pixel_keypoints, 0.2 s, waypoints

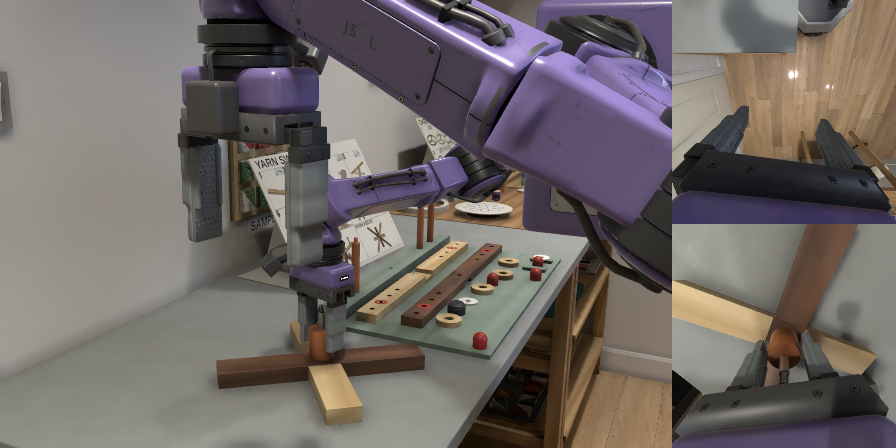R -22 174 1090, -1 97 24, -69 -18 70, 49. L -63 8 533, -1 97 24, 78 15 -60, 94. Base. Camera 490, 0 -97 -24

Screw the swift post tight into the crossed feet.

R485555500491670513478663487 L412271500 B500500500
